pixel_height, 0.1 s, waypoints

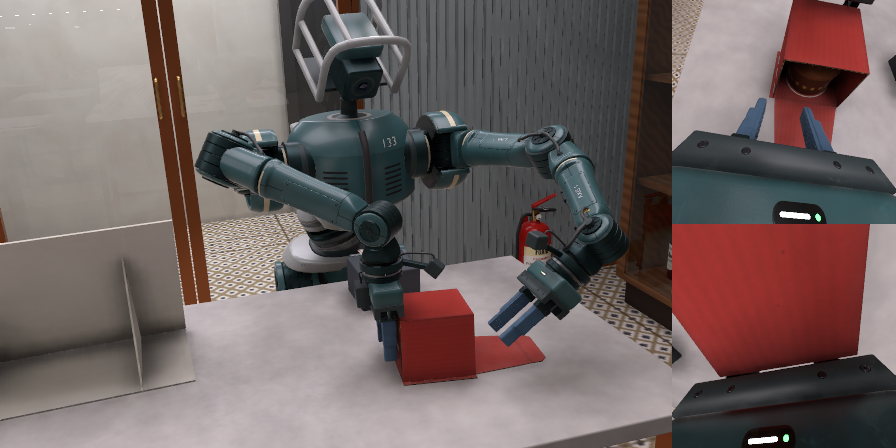R 53 535 962, 3 100 1, 9 1 -100, 54. L 235 506 935, -75 65 -11, -7 9 99, 48. Base. Camera 571, -2 32 95, 100 6 0

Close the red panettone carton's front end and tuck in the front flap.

R386342037500500500500 L521323061509498456540 B500500500
